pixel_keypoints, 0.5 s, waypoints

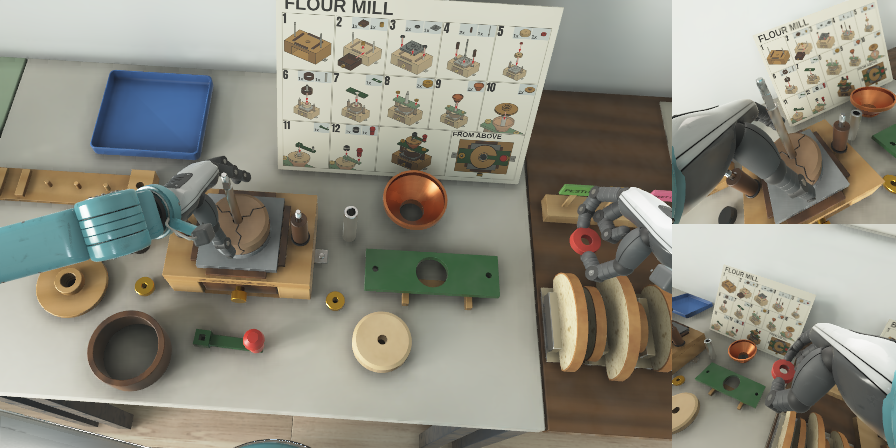R 294 23 720, -48 34 81, 7 -90 43, 18, tips 17 23 107, 17 68 108, 7 45 65. L -145 -16 854, 40 41 82, -6 91 -42, 96, tips 15 12 123, 24 -106 124, 6 -106 125. Base. Camera 918, 2 -42 -91

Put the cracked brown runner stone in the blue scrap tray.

R833472500742545502739507499t499501499i501496499m500500499 L351438534396543534405448527t500491502i500512501m500509500 B500500500
